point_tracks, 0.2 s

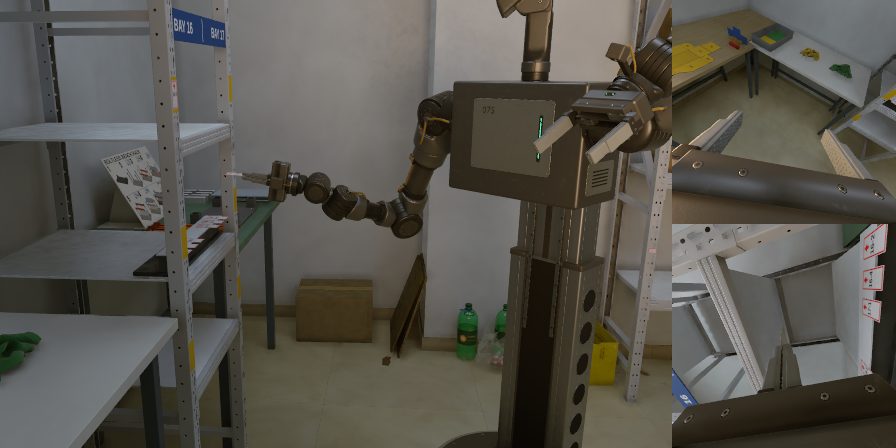R -258 -139 1724, -98 -17 4, -16 95 25, 0. L 356 -116 919, -77 63 -12, -34 -23 91, 110. Base. Camera 1380, 0 -97 -25
0: (286.4, 181.8, 1.720)
1: (246.1, 171.3, 1.722)
2: (245.3, 178.2, 1.727)
10: (620.9, 100.8, 0.934)
11: (538.4, 143.2, 0.978)
12: (597.1, 153.3, 0.860)
base: (0.000, 0.000, 0.000)

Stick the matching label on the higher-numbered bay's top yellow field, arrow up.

0: (287.2, 165.8, 1.742)
1: (247.7, 154.1, 1.742)
2: (246.7, 160.8, 1.747)
10: (621.1, 100.7, 0.934)
11: (538.6, 143.2, 0.978)
12: (597.3, 153.2, 0.860)
